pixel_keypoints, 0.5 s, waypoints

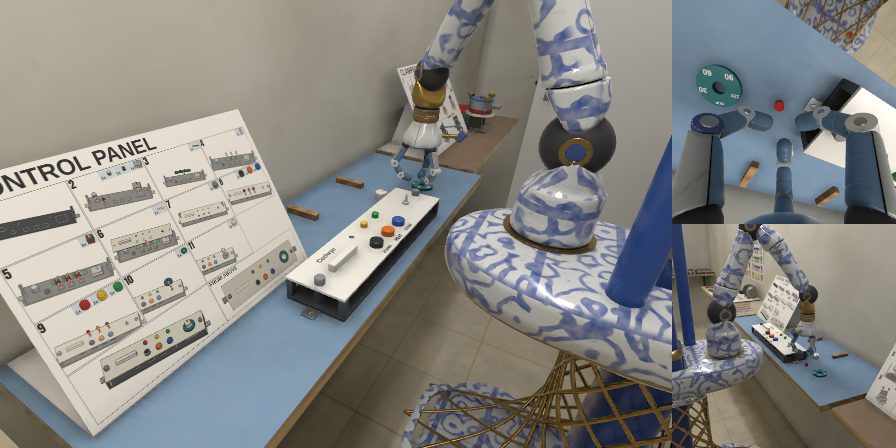R 201 -108 1009, -3 88 47, -54 38 -75, 28, tips 0 -22 133, 19 11 133, -19 11 133. Base. Camera 433, 3 -88 -48

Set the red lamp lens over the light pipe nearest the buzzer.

R586377516584440519576450514t500500500i500500501m500500500 B500500500
